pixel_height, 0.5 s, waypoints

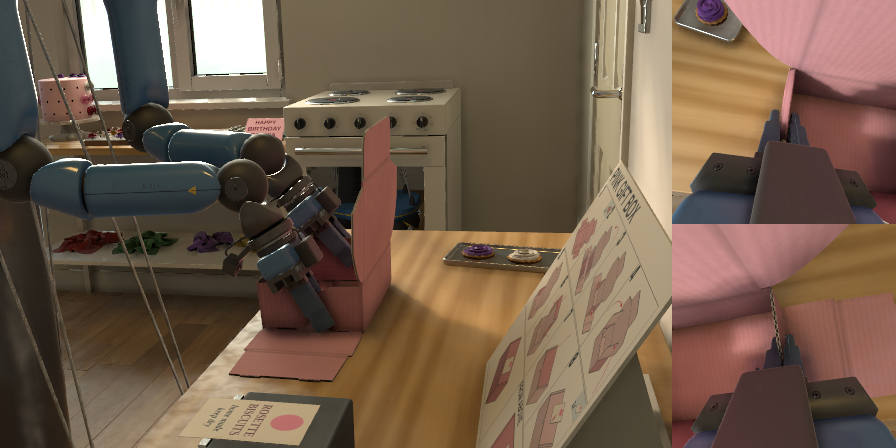R -36 415 1078, 48 87 -12, -23 0 -97, 7. L 9 386 1296, 63 77 -12, -24 4 -97, 15. Base. Camera 435, -1 25 97, 100 4 0

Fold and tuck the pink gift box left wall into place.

R323328006500500500494 L352256046502499500495
